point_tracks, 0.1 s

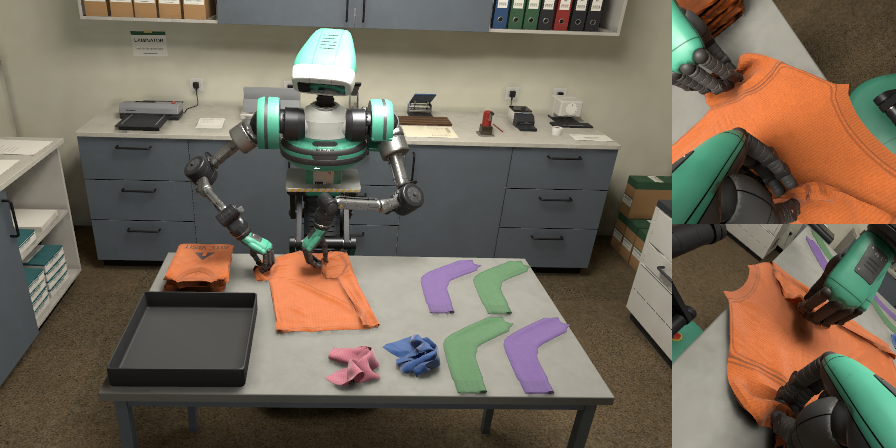R -252 146 1955, -3 90 43, 100 5 -3, 0, tips 17 45 121, 22 59 126, 4 56 125, -12 51 122, -28 53 110. L -50 124 1970, 38 80 46, 91 -40 -6, 9, tips 14 -34 124, 21 -58 125, 4 -59 125, -12 -59 122, -28 -60 109. Base. Camera 1012, 3 -90 -44
0: (260.3, 234.4, 1.903)
1: (258.3, 265.6, 1.956)
2: (264.1, 265.9, 1.955)
3: (0.017, 0.045, 0.121)
4: (0.022, 0.059, 0.126)
5: (0.004, 0.056, 0.125)
6: (-0.012, 0.051, 0.122)
7: (-0.028, 0.053, 0.110)
10: (306.4, 231.2, 1.915)
11: (324.3, 257.4, 1.969)
12: (316.6, 260.7, 1.971)
13: (0.014, -0.034, 0.124)
14: (0.021, -0.058, 0.125)
15: (0.004, -0.059, 0.125)
16: (-0.012, -0.059, 0.122)
17: (-0.028, -0.060, 0.109)
base: (0.000, 0.000, 0.000)

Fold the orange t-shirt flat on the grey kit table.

0: (260.3, 234.6, 1.904)
1: (258.3, 265.8, 1.956)
2: (264.1, 266.1, 1.955)
3: (0.019, 0.066, 0.111)
4: (0.020, 0.041, 0.119)
5: (0.005, 0.049, 0.121)
10: (306.1, 231.3, 1.915)
11: (324.4, 257.3, 1.969)
12: (316.1, 260.9, 1.971)
13: (0.015, -0.033, 0.124)
14: (0.021, -0.060, 0.125)
15: (0.004, -0.061, 0.125)
16: (-0.012, -0.061, 0.122)
17: (-0.028, -0.063, 0.109)
